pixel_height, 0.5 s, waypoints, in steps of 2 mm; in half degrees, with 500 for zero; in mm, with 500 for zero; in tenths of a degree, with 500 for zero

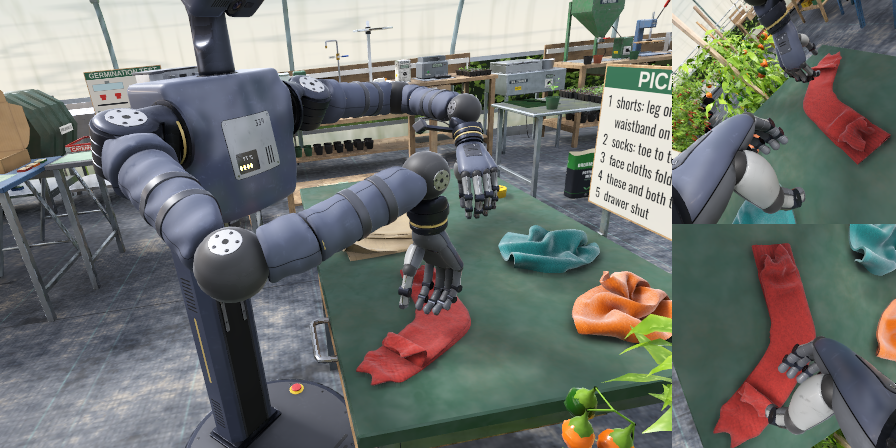R 96 418 641, -37 85 -38, 60 53 60, 44, tips 15 17 124, 21 77 125, 4 77 125, -13 77 122, -28 79 109. L 252 354 892, 0 100 -9, 5 9 99, 61, tips 15 -9 124, 21 -85 125, 4 -85 125, -13 -85 122, -27 -87 109. Base. Camera 1317, -3 38 92, 100 9 0

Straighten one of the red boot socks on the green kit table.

R414296454503500497501t500499500i500500500m500500500r500500500l500500500 L467206482500500500501t500500500i500500500m500500499r500500500l500500500 B500500500
